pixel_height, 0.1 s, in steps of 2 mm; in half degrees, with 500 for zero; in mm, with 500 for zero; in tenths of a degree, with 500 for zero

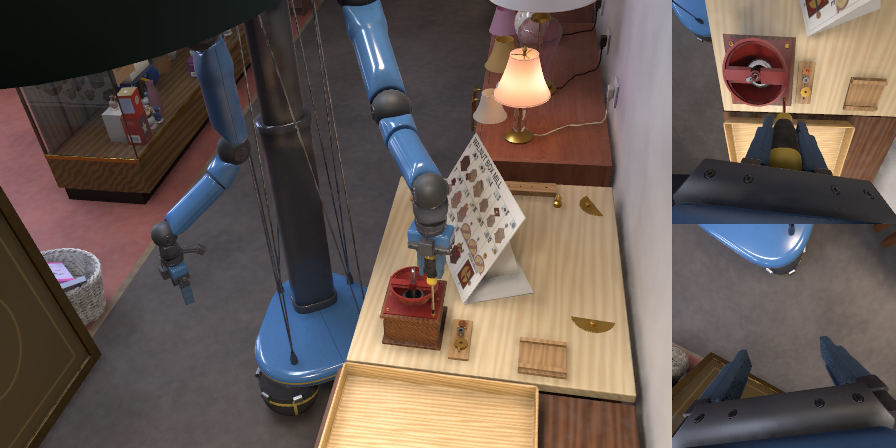R -617 1385 1510, 0 100 0, 53 0 -85, 94. L 112 1056 1157, 0 100 -1, 92 0 -38, 30. Base. Camera 2111, -6 61 79, 99 10 0

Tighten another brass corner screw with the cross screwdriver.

R182290363 L431269528500441500470 B500500500
